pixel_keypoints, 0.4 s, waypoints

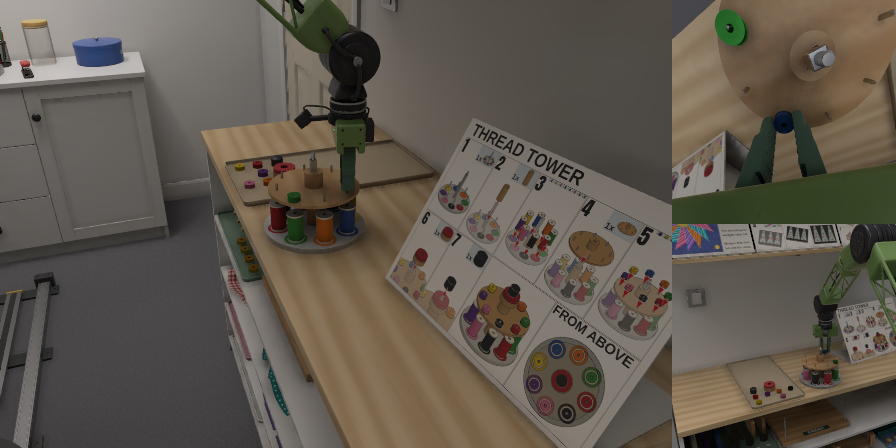R 21 -68 1045, 0 88 48, -9 -48 87, 23. Base. Camera 1369, 0 -88 -48

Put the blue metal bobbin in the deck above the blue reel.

R511359505511454514510448495 B500500500
